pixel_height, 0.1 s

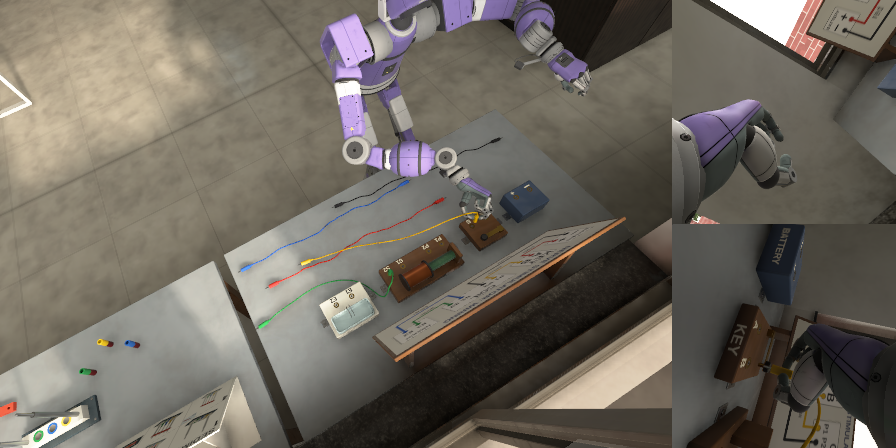R 325 1074 536, -9 45 -89, 99 -3 -12, 2, tips 19 34 107, 19 57 108, 7 45 62, -10 43 55. L 654 914 881, 58 77 -26, -25 47 84, 14, tips 17 -27 107, 18 -67 108, 6 -44 74, -10 -40 66. Base. Camera 1158, -10 88 45, 99 12 0

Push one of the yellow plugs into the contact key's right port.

R476220084500500500498t501505498i501495497m500500500r500500500 L577093245t500500500i500500500m500500500r500500499 B500500500
